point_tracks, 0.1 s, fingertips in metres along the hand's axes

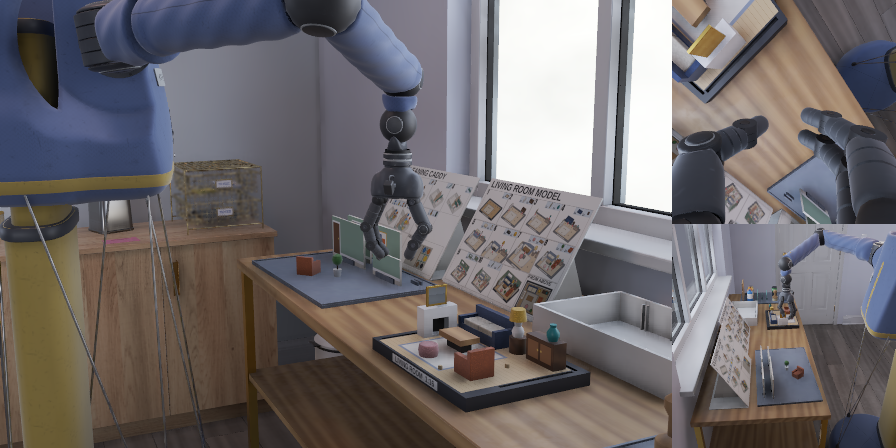R 126 54 1608, -1 99 17, -93 -7 35, 38, tips 0 -31 176, 15 30 178, -15 29 179. Base. Camera 508, -2 -98 -18
0: (395.8, 192.3, 1.587)
1: (407.7, 249.5, 1.598)
2: (381.5, 247.3, 1.618)
3 thumb: (0.000, -0.031, 0.176)
4 index: (0.015, 0.030, 0.178)
5 middle: (-0.015, 0.029, 0.179)
base: (0.000, 0.000, 0.000)

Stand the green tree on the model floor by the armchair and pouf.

0: (384.5, 188.3, 1.648)
1: (395.4, 243.7, 1.657)
2: (371.4, 240.8, 1.684)
3 thumb: (0.000, -0.031, 0.177)
